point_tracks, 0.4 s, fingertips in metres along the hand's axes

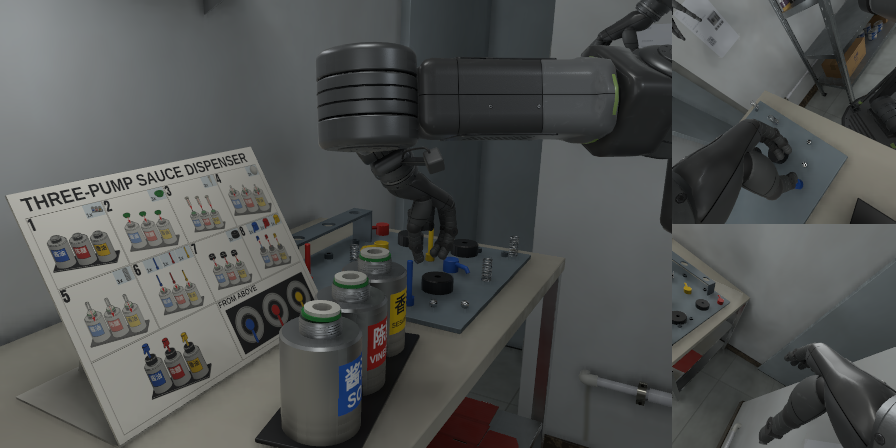R 623 -340 1405, 0 96 27, -83 -16 54, 96, tips 15 -12 123, 21 106 124, 4 106 125, -13 107 122, -28 104 102. L 148 45 990, 0 96 28, -81 16 -57, 27, tips 15 -26 124, 24 -68 126, 6 -67 126, -10 -40 66, -21 -39 60. Base. Camera 421, 0 -96 -27
0: (617.1, 16.7, 1.372)
1: (638.4, 73.2, 1.374)
2: (583.6, 71.9, 1.436)
3 thumb: (0.015, -0.012, 0.123)
4 index: (0.021, 0.106, 0.124)
5 middle: (0.004, 0.106, 0.125)
6 ring: (-0.013, 0.107, 0.122)
7 little: (-0.028, 0.104, 0.102)
10: (431.8, 177.1, 0.957)
11: (417.5, 253.9, 0.976)
12: (438.6, 248.4, 1.003)
13 thumb: (0.015, -0.026, 0.124)
14 index: (0.024, -0.068, 0.126)
15 middle: (0.006, -0.067, 0.126)
16 ring: (-0.010, -0.040, 0.066)
17 little: (-0.021, -0.039, 0.060)
base: (0.000, 0.000, 0.000)

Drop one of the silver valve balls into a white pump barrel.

0: (617.2, 16.5, 1.372)
1: (638.4, 73.1, 1.374)
2: (583.6, 71.8, 1.437)
10: (437.1, 208.2, 0.986)
11: (421.7, 281.4, 1.009)
12: (445.1, 276.8, 1.030)
13 thumb: (0.015, -0.026, 0.125)
